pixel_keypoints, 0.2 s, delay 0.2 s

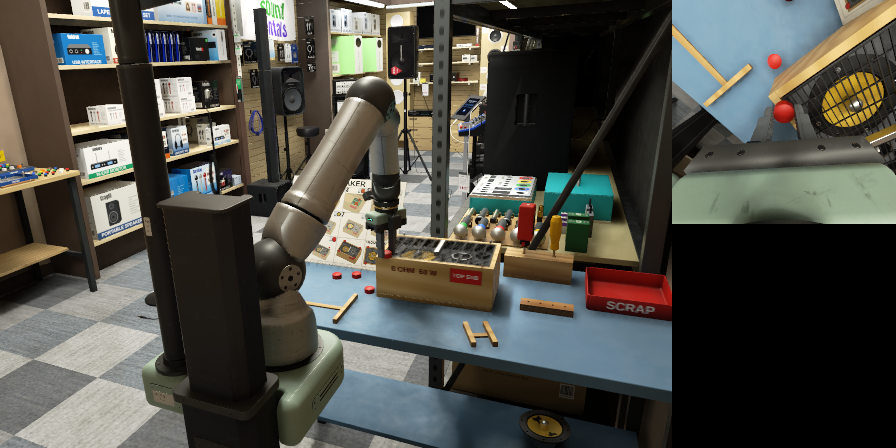R 141 77 1420, 4 95 31, 81 -21 55, 29. Base. Camera 655, -4 -95 -31

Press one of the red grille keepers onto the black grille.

R549476499541543496558534502 B500500500
